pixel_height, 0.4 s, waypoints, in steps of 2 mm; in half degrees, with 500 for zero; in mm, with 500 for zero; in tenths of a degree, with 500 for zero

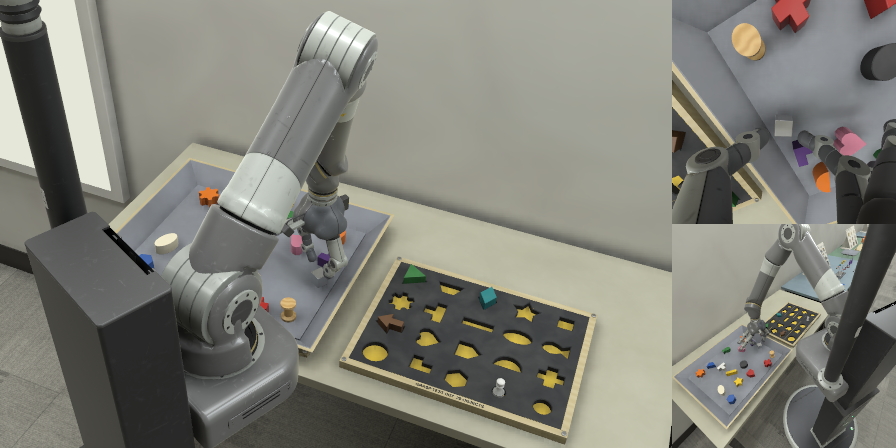R -9 1167 1293, -2 100 3, -60 -3 80, 38, tips 0 -32 176, 30 124 157, 0 29 178, -30 122 159. Base. Camera 2042, 1 64 77, 100 -2 0

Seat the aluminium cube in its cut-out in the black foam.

R319264433500500500501t500500500i500500500m500500500r500503497 B500500500
